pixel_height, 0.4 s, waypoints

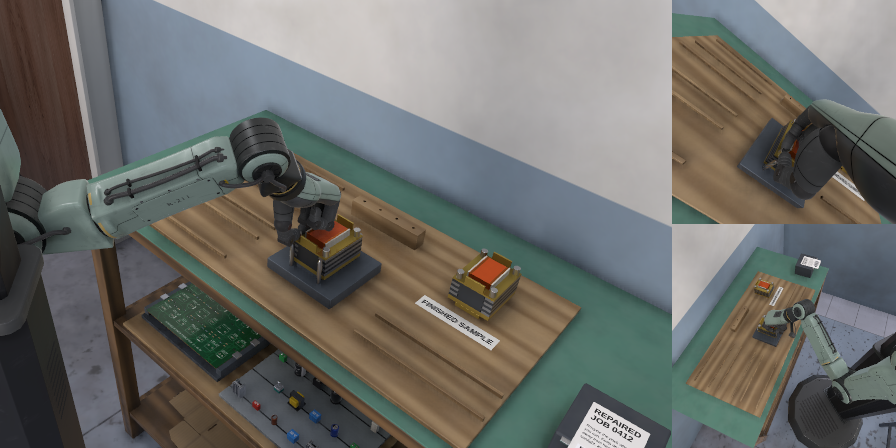R -5 655 842, 0 100 1, 62 -1 79, 0, tips 22 44 127, 25 69 131, 8 54 76, -14 51 68. Base. Camera 744, 5 59 80, 100 -9 0

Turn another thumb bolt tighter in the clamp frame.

R300237088500500500500t510512494i502485491m500500500r500501500 B500500500
